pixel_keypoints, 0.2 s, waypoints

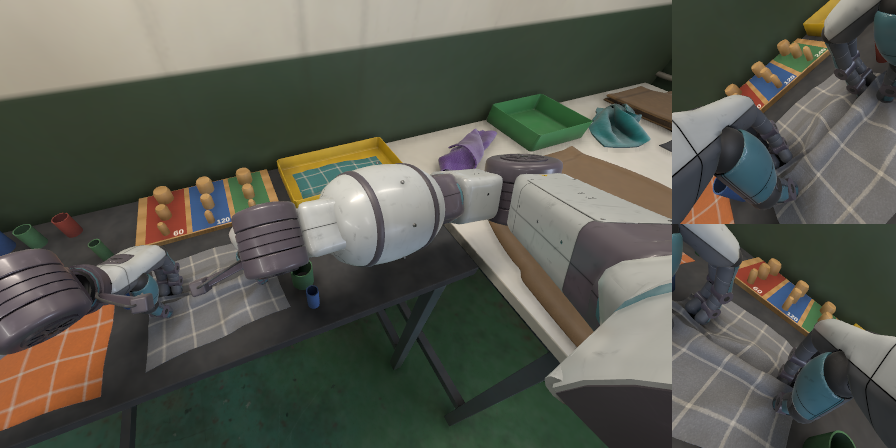R -155 97 593, 0 66 75, -46 -67 58, 5, tips 22 46 154, 30 71 155, 6 70 155. L -318 139 556, 1 66 75, 12 74 -66, 25, tips 21 -33 154, 29 -77 155, 6 -78 155. Head -32 49. Camera 530, 0 -66 -75

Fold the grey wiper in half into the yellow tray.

R410515502425576506422565499t500505500i500494500m500495500 L300554504331621508336594501t501499499i500505500m500505500 E502500
